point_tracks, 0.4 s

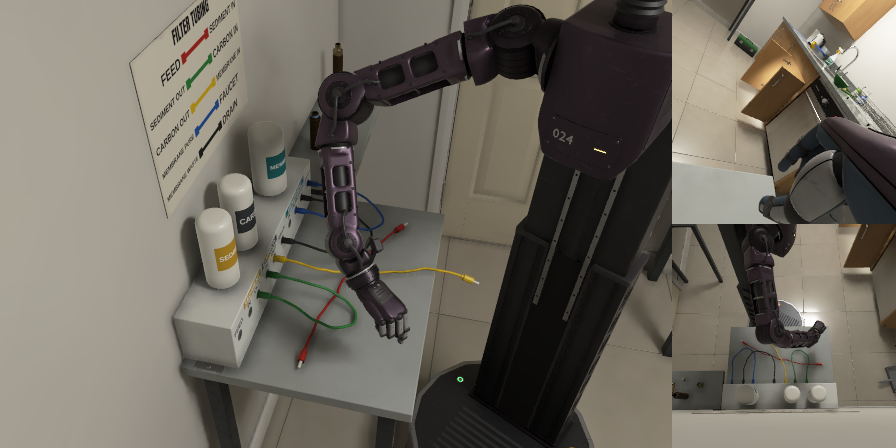R 107 208 1153, 10 83 55, 69 34 -64, 17, tips 13 19 105, 12 60 106, 5 36 62, -8 34 55, -18 33 49. Base. Camera 1851, 0 -75 -67
0: (388.1, 283.3, 1.087)
1: (384.2, 327.8, 1.164)
2: (398.7, 336.6, 1.141)
3: (0.013, 0.019, 0.105)
4: (0.012, 0.060, 0.106)
5: (0.005, 0.036, 0.062)
6: (-0.008, 0.034, 0.055)
7: (-0.018, 0.033, 0.049)
base: (0.000, 0.000, 0.000)

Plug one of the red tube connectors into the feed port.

0: (349.9, 292.6, 1.085)
1: (367.1, 337.9, 1.154)
2: (359.5, 350.7, 1.126)
3: (0.013, 0.018, 0.105)
4: (0.013, 0.060, 0.106)
